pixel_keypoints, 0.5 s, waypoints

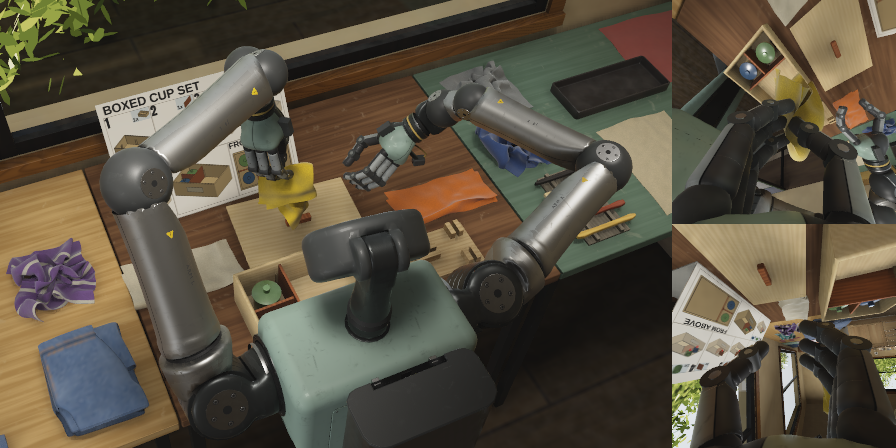R 37 -115 1811, -79 51 34, 23 76 -61, 35, tips 0 -27 145, 23 26 147, 0 25 146, -23 25 147. L -109 -98 1570, 15 66 73, 33 -73 59, 0, tips 0 14 144, 23 3 144, 0 -3 147, -23 4 145. Base. Camera 1554, 5 -62 -78

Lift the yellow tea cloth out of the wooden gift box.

R534396515481427493489451496t500500500i500500500m500500500r500500500 L364332503388388508390399508t500496499i500500500m500505498r500501500 B500500500
